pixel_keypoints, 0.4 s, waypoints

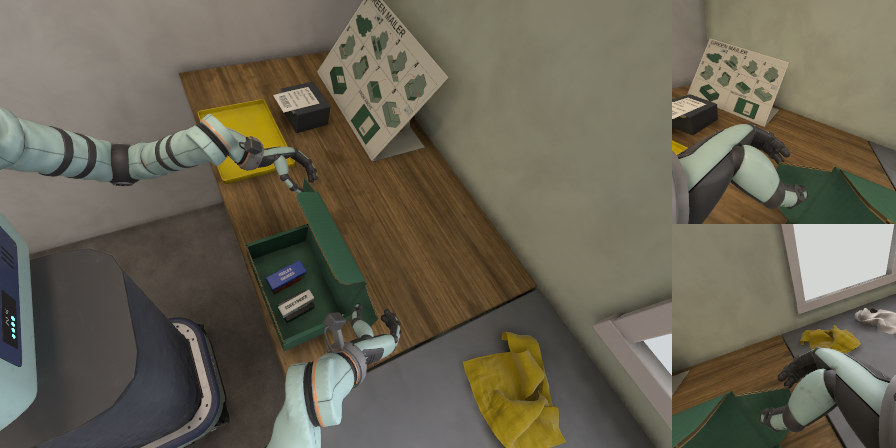R 65 156 613, -2 -44 90, 94 29 16, 39, tips 13 13 105, 18 65 105, 3 65 105. L -63 -86 735, 60 73 31, -45 64 -62, 39, tips 12 -13 104, 17 -65 105, 3 -65 105. Base. Camera 1557, 14 -51 -85

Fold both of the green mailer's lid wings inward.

R544710506521622505549634504t500500499i500499500m500501500 L433371500462454498478427503t500500500i500500500 B500500500
